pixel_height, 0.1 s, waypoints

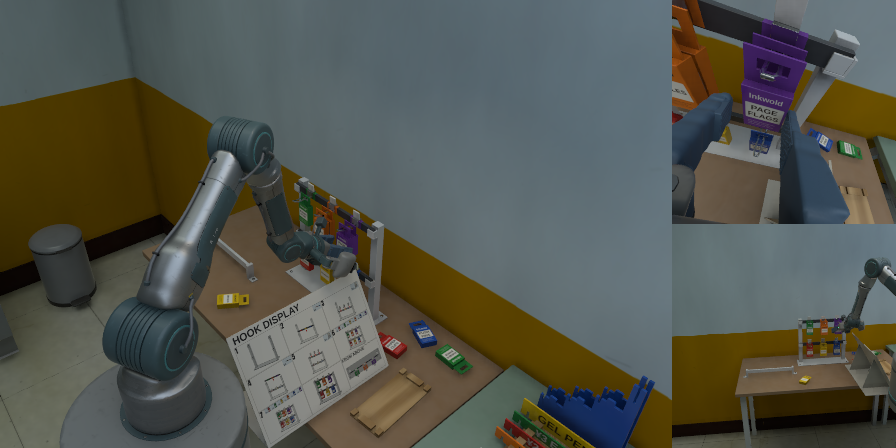R 38 962 1328, 65 51 56, 65 1 -76, 62. Base. Camera 1240, 0 55 84, 100 -1 0

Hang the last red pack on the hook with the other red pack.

R342250288500500500500 B500499500
